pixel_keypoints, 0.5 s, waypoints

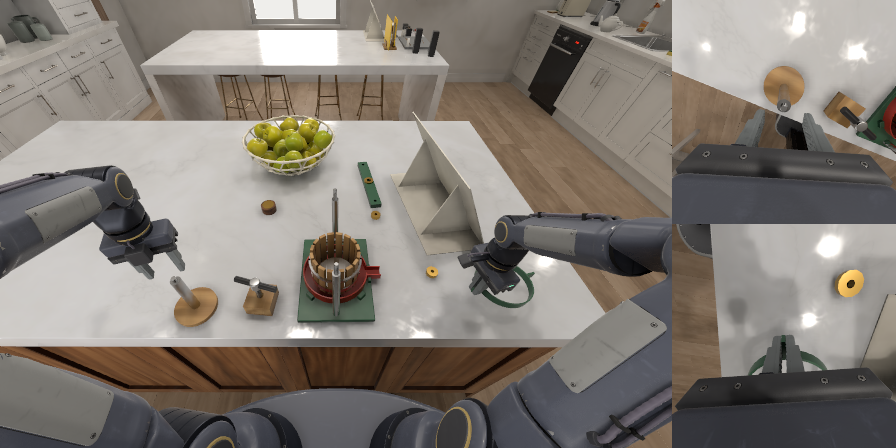R 367 168 702, -1 68 74, -25 -71 65, 6. L -372 97 583, 0 68 73, 94 -24 23, 52. Base. Head 0 47. Camera 682, 0 -68 -73

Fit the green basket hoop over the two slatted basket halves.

R669518394648570411643562405 L299511501 B500500500 E500500
